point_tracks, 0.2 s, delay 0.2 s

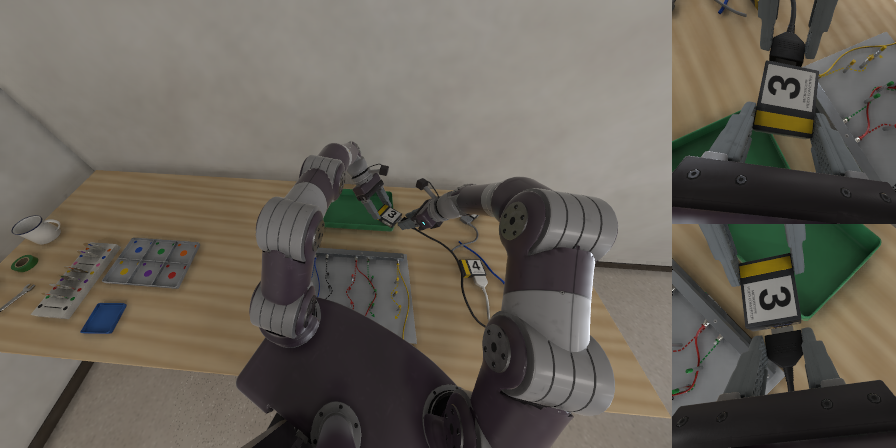R 237 -10 751, -39 22 89, 66 -62 44, 39. L 161 -50 792, 53 78 32, -66 62 -43, 60. Base. Camera 1560, 0 -58 -82
0: (433.6, 210.2, 0.643)
1: (401.0, 225.5, 0.738)
2: (410.1, 214.8, 0.764)
10: (363.9, 180.1, 0.753)
11: (374.0, 215.7, 0.774)
12: (386.8, 202.3, 0.809)
base: (0.000, 0.000, 0.000)

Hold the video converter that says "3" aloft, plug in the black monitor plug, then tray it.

0: (431.8, 209.7, 0.646)
1: (402.3, 221.0, 0.749)
2: (405.4, 217.3, 0.758)
10: (363.9, 180.1, 0.753)
11: (374.9, 214.7, 0.777)
12: (386.1, 203.1, 0.807)
